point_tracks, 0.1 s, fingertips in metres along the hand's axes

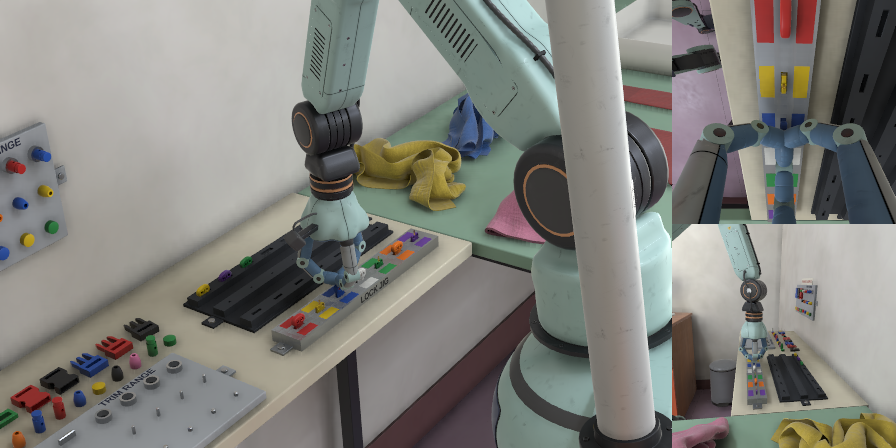R 5 87 1612, 7 88 47, -40 -40 82, 0, tips 0 -6 131, 5 3 131, -6 3 131. Base. Camera 855, -7 -88 -46
0: (332.7, 209.1, 1.556)
1: (341.2, 286.3, 1.604)
2: (335.6, 280.0, 1.620)
3 thumb: (0.000, -0.006, 0.131)
4 index: (0.005, 0.003, 0.131)
5 middle: (-0.006, 0.003, 0.131)
base: (0.000, 0.000, 0.000)

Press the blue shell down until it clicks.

0: (333.4, 215.5, 1.559)
1: (345.0, 295.4, 1.599)
2: (334.0, 283.2, 1.631)
3 thumb: (0.000, 0.012, 0.117)
4 index: (-0.019, -0.011, 0.108)
5 middle: (0.018, -0.010, 0.107)
